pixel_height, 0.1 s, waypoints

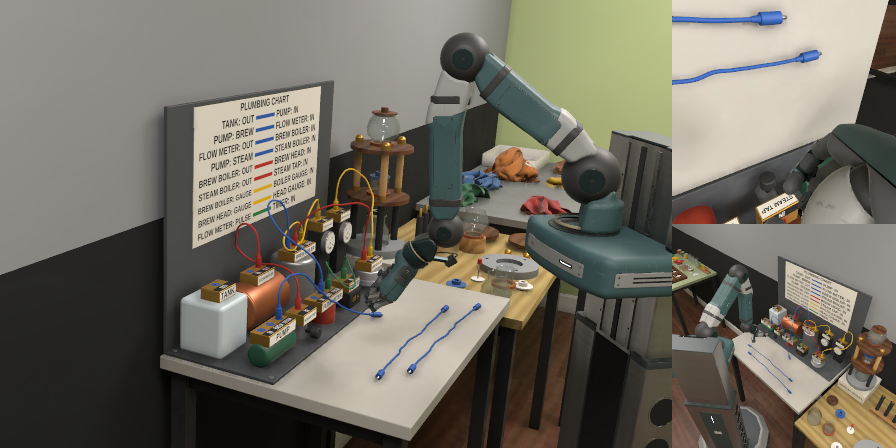R 117 636 1705, -54 44 72, -37 64 -67, 14, tips 17 27 107, 17 67 108, 6 43 74. Base. Camera 777, 2 27 96, 100 -6 0

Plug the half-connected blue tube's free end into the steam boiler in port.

R382287130499488446501t500499500i500501500m500500500 B500500500
